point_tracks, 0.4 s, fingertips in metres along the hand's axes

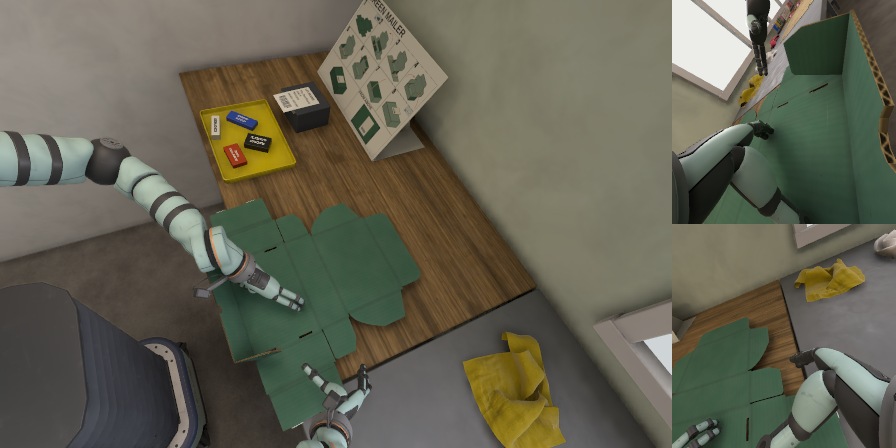R -2 267 655, -37 -47 80, 81 26 52, 81, tips 13 -25 95, 18 103 97, 4 104 96. L -147 165 791, -1 43 90, -93 -33 14, 81, tips 13 32 88, 18 -110 89, 3 -112 90. Base. Camera 1557, 14 -51 -85
0: (361.3, 424.8, 0.558)
1: (311.1, 363.9, 0.628)
2: (354.8, 366.3, 0.681)
3 thumb: (0.013, -0.025, 0.095)
4 index: (0.018, 0.103, 0.097)
5 middle: (0.004, 0.104, 0.096)
10: (260.6, 280.7, 0.683)
11: (250.1, 287.9, 0.798)
12: (290.4, 303.7, 0.784)
13 thumb: (0.013, 0.032, 0.088)
14 index: (0.018, -0.110, 0.089)
15 middle: (0.003, -0.112, 0.090)
base: (0.000, 0.000, 0.000)

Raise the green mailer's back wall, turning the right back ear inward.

0: (355.7, 423.0, 0.600)
1: (321.4, 351.9, 0.647)
2: (353.4, 360.0, 0.714)
3 thumb: (0.012, -0.025, 0.094)
4 index: (0.018, 0.106, 0.094)
10: (251.2, 283.4, 0.684)
11: (251.0, 287.9, 0.806)
12: (290.0, 302.3, 0.781)
13 thumb: (0.013, 0.031, 0.089)
14 index: (0.018, -0.110, 0.090)
15 middle: (0.004, -0.109, 0.092)
